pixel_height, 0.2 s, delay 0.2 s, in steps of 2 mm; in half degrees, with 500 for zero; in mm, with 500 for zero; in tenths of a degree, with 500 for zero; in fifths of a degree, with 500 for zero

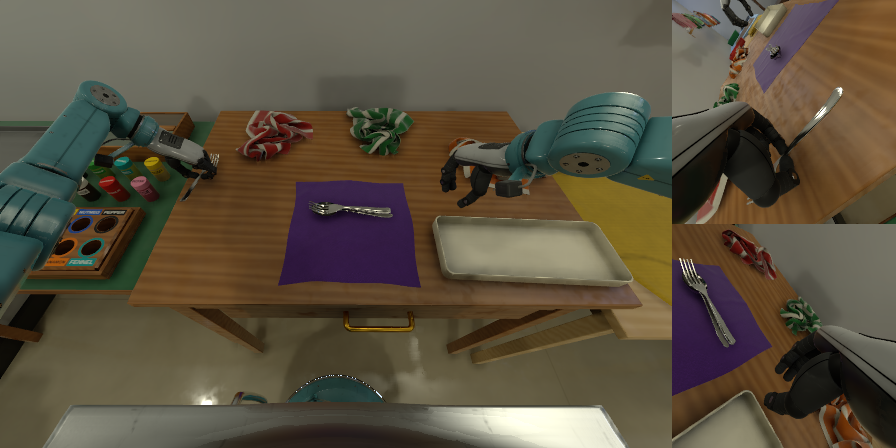R 235 363 328, 0 100 0, -34 0 94, 28, tips 15 25 124, 21 68 125, 4 68 125. L -334 446 455, 1 99 14, -100 1 -2, 0, tips 17 -36 105, 19 -53 107, 6 -45 63. Base. Head 0 55. Camera 1291, 0 82 57, 100 0 0

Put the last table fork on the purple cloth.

R455192464500500500499t500500500i500499500m500500500 L200174431500500500500t501495498i501504497m500500500
